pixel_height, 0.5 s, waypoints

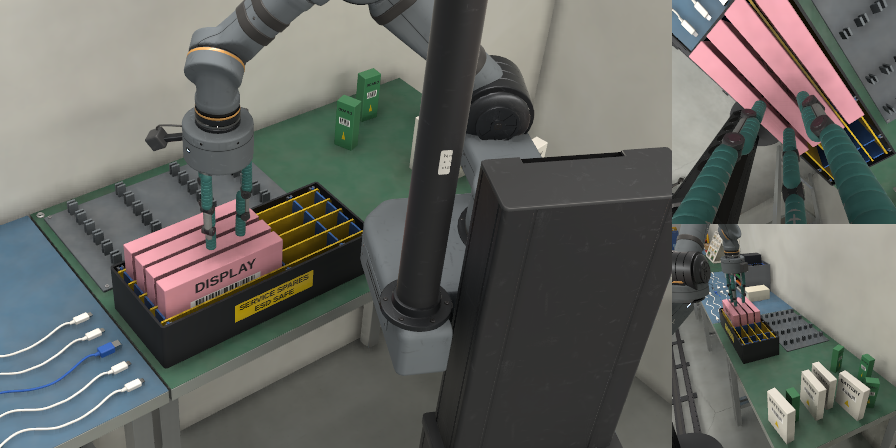R -117 1023 1204, 0 100 1, -63 0 77, 46. Base. Camera 1187, 4 64 77, 100 -6 0

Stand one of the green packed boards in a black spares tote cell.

R288162175505461499499
